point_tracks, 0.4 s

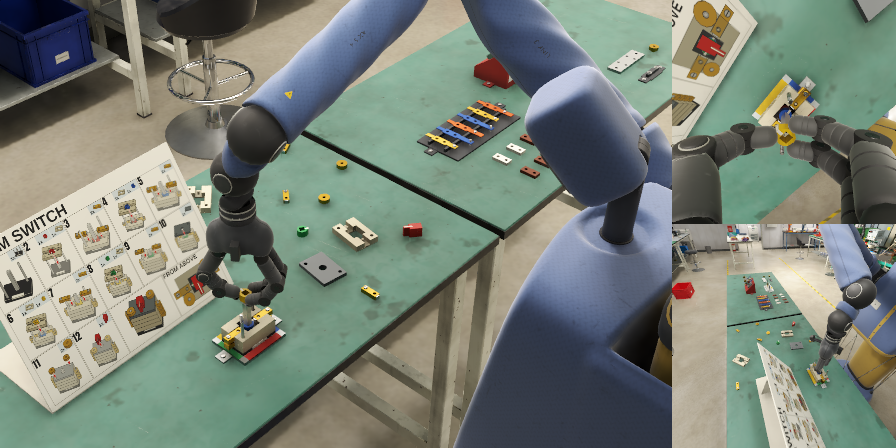R -159 127 1677, 0 79 62, 100 6 -7, 9, tips 0 -18 158, 15 14 160, -15 14 160. Base. Camera 1236, 0 -79 -62
0: (239.3, 242.3, 1.603)
1: (235.2, 295.5, 1.678)
2: (251.9, 296.5, 1.676)
3: (0.000, -0.018, 0.158)
4: (0.015, 0.014, 0.160)
5: (-0.015, 0.014, 0.160)
base: (0.000, 0.000, 0.000)

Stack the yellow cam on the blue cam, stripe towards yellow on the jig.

0: (235.6, 244.1, 1.606)
1: (238.3, 298.4, 1.679)
2: (249.7, 298.1, 1.678)
3: (0.000, -0.013, 0.156)
4: (0.015, 0.010, 0.158)
5: (-0.015, 0.009, 0.157)
